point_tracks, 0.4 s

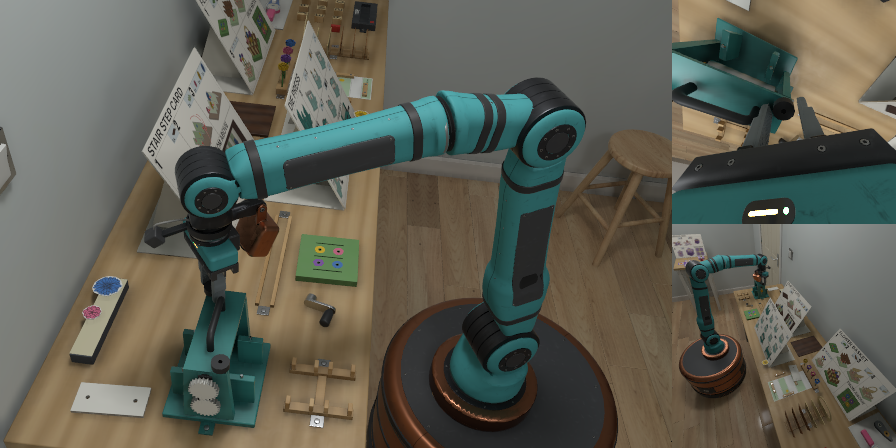R -209 105 1097, -9 74 66, -53 -60 60, 36. Camera 1783, 9 -74 -66
0: (208.7, 232.8, 1.017)
1: (218.7, 295.8, 1.080)
2: (204.9, 274.1, 1.113)

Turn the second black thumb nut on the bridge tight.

0: (208.9, 232.6, 1.017)
1: (227.2, 289.3, 1.091)
2: (196.8, 280.1, 1.101)
